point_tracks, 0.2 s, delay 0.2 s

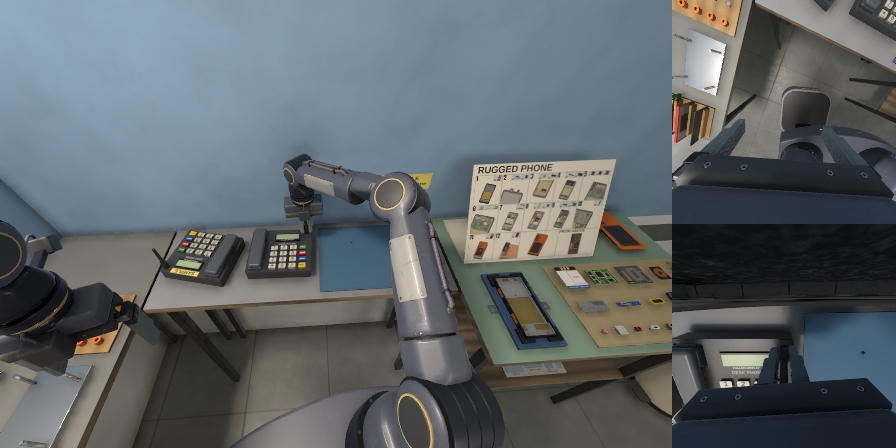R -96 13 879, 0 69 72, 99 -10 9, 15. L -333 182 396, 0 69 72, 93 -25 25, 110. Base. Camera 701, 0 -69 -72
0: (302.1, 198.8, 0.792)
1: (299.8, 227.6, 0.877)
2: (310.6, 226.6, 0.880)
10: (41.4, 310.4, 0.310)
11: (154.6, 333.0, 0.412)
12: (51.9, 366.1, 0.380)
base: (0.000, 0.000, 0.000)

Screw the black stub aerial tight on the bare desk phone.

0: (301.9, 198.8, 0.792)
1: (302.0, 224.8, 0.885)
2: (308.3, 229.4, 0.871)
10: (41.0, 310.7, 0.309)
11: (154.4, 333.2, 0.412)
12: (51.8, 366.4, 0.380)
